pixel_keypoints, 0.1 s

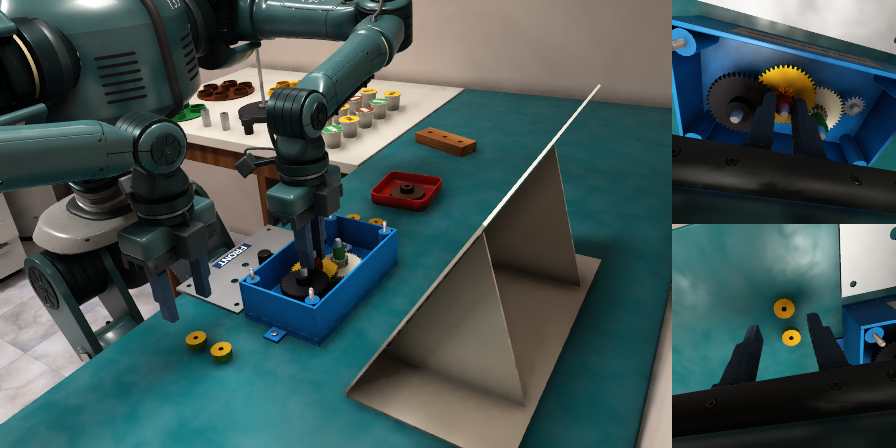R -188 94 703, 6 87 49, 54 -44 72, 46. L -33 44 799, 7 87 48, 54 -44 71, 17. Base. Camera 487, -7 -87 -49

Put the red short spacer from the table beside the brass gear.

R331485500 L467431501486532507465559494 B500500500
